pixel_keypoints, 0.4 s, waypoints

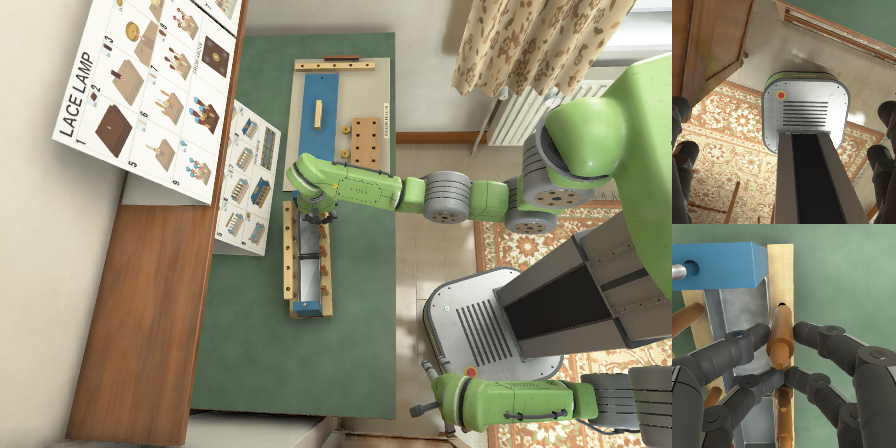R -41 -25 1180, 8 33 94, 100 -7 -6, 13, tips 18 -16 147, 18 14 147, -18 7 146, -18 -7 146. L 240 379 948, 8 33 94, -27 -90 34, 126, tips 18 74 147, 18 -74 147, -18 -74 147, -18 74 147. Base. Camera 1213, -8 -33 -94

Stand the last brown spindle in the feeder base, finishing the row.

R479459501480484501487484502t500502500i500498499m500499500r500501499 L617758500595704500619807500 B500500500
